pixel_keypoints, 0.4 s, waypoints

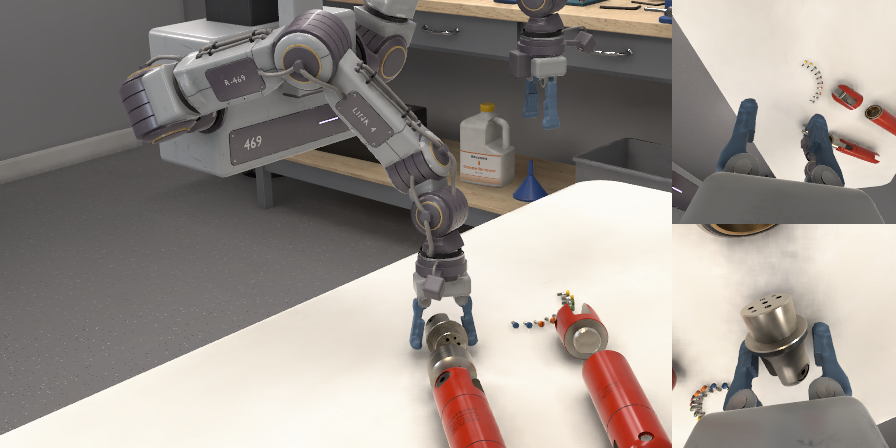R 147 155 1537, 5 97 23, -100 6 -5, 60. L 304 -163 1667, 4 94 34, 26 32 -91, 57. Base. Camera 700, -4 -94 -34

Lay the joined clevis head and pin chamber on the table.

R603532498634655498576661499 L703216500 B500499500
